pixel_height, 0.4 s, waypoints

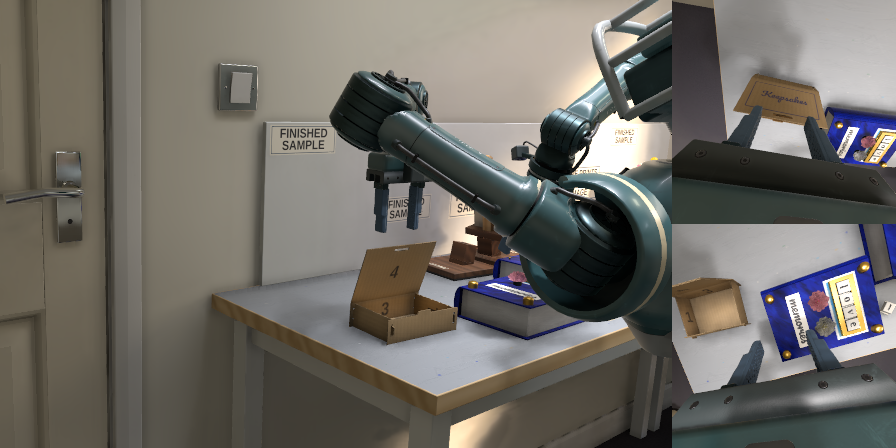R 326 250 1220, -19 94 28, 81 -1 59, 60. L 115 225 1224, 0 100 1, 81 0 58, 60. Base. Camera 404, 1 19 98, 100 -5 0

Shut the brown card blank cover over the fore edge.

R519243154500500500500 L398229168500500500500 B500500500
